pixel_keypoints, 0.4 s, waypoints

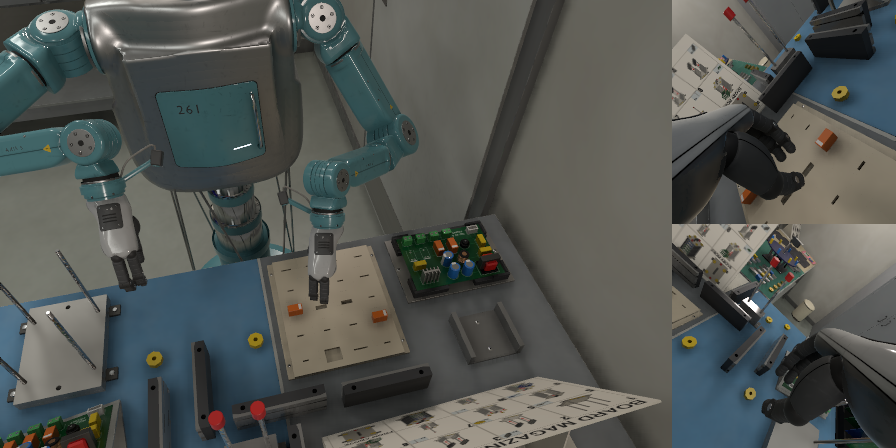R -334 75 845, -1 65 76, 24 74 -63, 34, tips 15 23 124, 21 71 125, 4 71 125. L -32 124 988, -1 65 76, -1 -76 65, 25, tips 15 -26 124, 24 -67 125, 6 -67 126. Base. Camera 892, 1 -65 -76

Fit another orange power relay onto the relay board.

R280497499303546499303584499t501500500i500500500m500500500 L456566509457601510462634507t500501500i500501500m500500500 B500500500
